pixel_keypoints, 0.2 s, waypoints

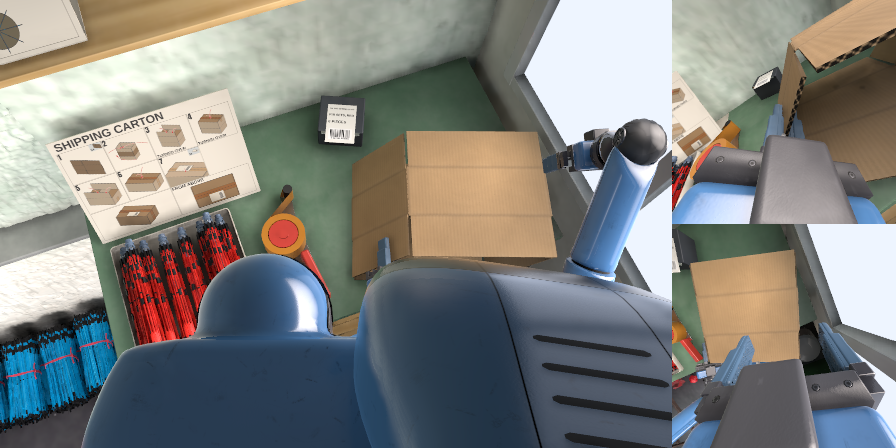R 469 -119 1164, -8 5 100, 99 -7 8, 94. L 118 49 1380, -1 -89 46, 78 28 55, 7. Base. Camera 1416, 0 -37 -93

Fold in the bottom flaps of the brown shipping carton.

R767393499707412499762406499 L549595478550527482544523485 B500500500
